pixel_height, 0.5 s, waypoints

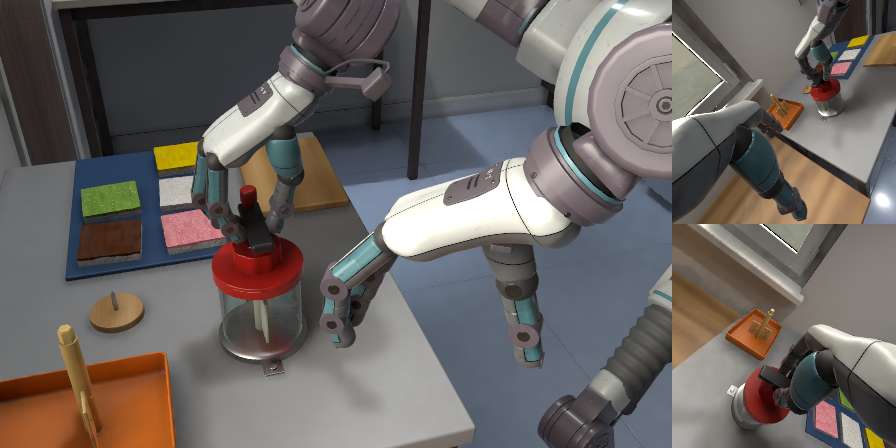R -94 428 640, 0 100 1, -96 0 -29, 22, tips 21 36 153, 29 78 154, 6 78 154. L 80 370 397, -1 100 0, 96 0 -26, 119, tips 21 13 152, 30 -130 153, 5 -131 155. Base. Camera 599, 0 56 83, 100 0 0

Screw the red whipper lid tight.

R253215179500500500509t500494500i500506500m500506500 L436330229t500500500i500500500m500500500 B500500500
